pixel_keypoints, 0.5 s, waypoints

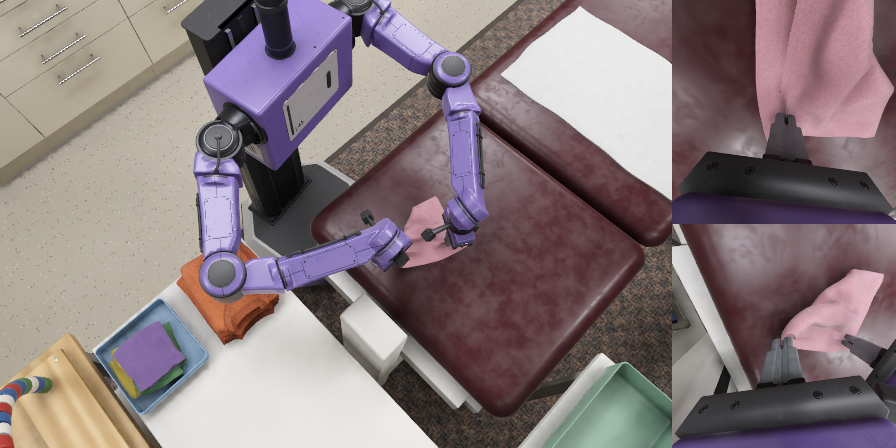R 147 80 1249, 22 22 95, 70 -72 0, 3. L 302 43 1316, 3 37 93, -20 -91 37, 3. Base. Camera 2024, -4 -40 -92

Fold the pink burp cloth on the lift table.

R552534500553552500562539500 L624476472612498475617514472 B500500500
